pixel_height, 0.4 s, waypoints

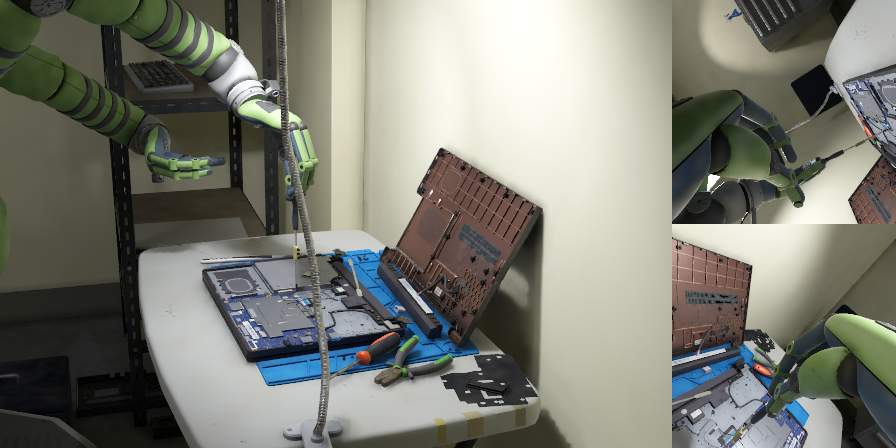R -66 400 1380, 17 96 -24, 67 -29 -68, 2, tips 16 33 147, 23 50 142, 5 49 141. L -216 397 1536, 92 0 -40, 40 0 92, 27, tips 15 -20 147, 23 -62 144, 6 -62 143. Camera 597, 0 31 95, 100 0 0

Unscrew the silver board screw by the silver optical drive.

R293189197498594501498t501515499i497489495m500491495 L210163200500500500499t500500500i500500500m500500500
